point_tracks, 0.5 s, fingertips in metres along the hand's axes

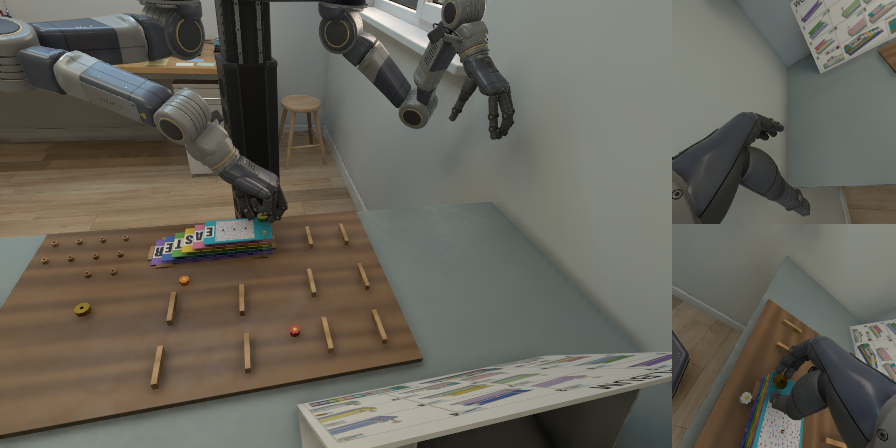R -156 -20 718, -9 79 61, 99 1 13, 26, tips 15 27 124, 24 68 126, 6 67 125, -10 40 66, -22 40 59. L 309 -223 774, -5 80 59, -56 -52 65, 96, tips 15 12 123, 21 -106 124, 4 -106 125, -13 -107 122, -28 -104 102. Base. Camera 1311, 8 -78 -62
0: (257.0, 161.8, 0.644)
1: (248.6, 213.4, 0.715)
2: (271.1, 213.7, 0.721)
3 thumb: (0.015, 0.027, 0.124)
4 index: (0.024, 0.068, 0.126)
5 middle: (0.006, 0.067, 0.125)
6 ring: (-0.010, 0.040, 0.066)
7 little: (-0.022, 0.040, 0.059)
10: (489.9, 66.0, 0.703)
11: (452.7, 115.3, 0.812)
12: (495.1, 132.5, 0.736)
13 thumb: (0.015, 0.012, 0.123)
14 index: (0.021, -0.106, 0.124)
15 middle: (0.004, -0.106, 0.125)
16 ring: (-0.013, -0.107, 0.122)
17 little: (-0.028, -0.104, 0.102)
base: (0.000, 0.000, 0.000)

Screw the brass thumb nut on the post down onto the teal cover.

0: (256.8, 162.0, 0.643)
1: (252.1, 216.6, 0.707)
2: (267.9, 211.1, 0.726)
3 thumb: (0.015, 0.032, 0.124)
4 index: (0.024, 0.061, 0.126)
5 middle: (0.006, 0.063, 0.125)
7 little: (-0.021, 0.039, 0.060)
10: (490.3, 66.0, 0.702)
11: (453.0, 115.3, 0.811)
12: (495.4, 132.5, 0.736)
